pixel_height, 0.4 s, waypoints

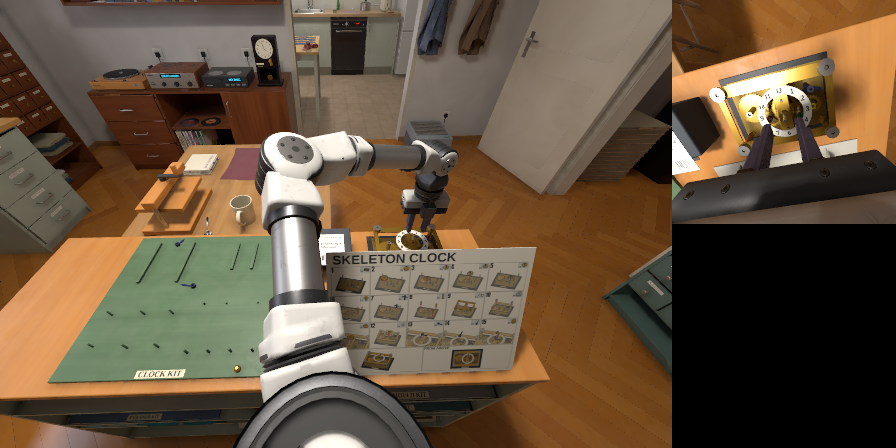R 229 530 510, 0 100 -1, 100 0 2, 31. Base. Camera 662, 0 71 70, 100 0 0

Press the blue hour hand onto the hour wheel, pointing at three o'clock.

R415226132500500500500 B504543502
